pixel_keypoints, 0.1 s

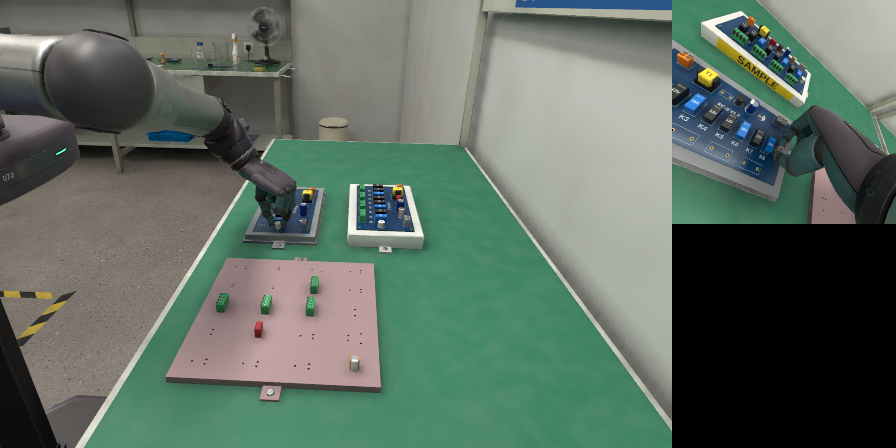R -117 -8 892, -1 90 44, 100 5 -7, 2, tips 15 33 124, 16 57 125, 7 45 63, -11 42 56, -22 42 51. Base. Camera 422, 2 -89 -45

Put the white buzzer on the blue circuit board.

R440411503439494502446495503t501510497i502489496m500500500r500500500l501500500 B500500500
